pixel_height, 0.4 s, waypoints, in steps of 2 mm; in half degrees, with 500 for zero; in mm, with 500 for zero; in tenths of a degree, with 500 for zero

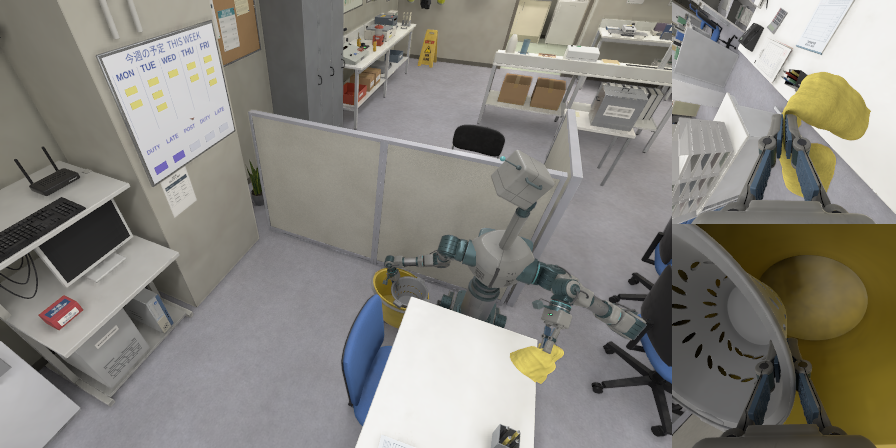R 389 1861 1478, 27 94 -20, -74 33 59, 6. L 700 1101 615, -42 57 -71, -25 68 69, 2. Base. Camera 2197, -1 66 75, 100 1 0

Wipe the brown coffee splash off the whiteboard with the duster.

R394289169498476499495 L565345565488503497498
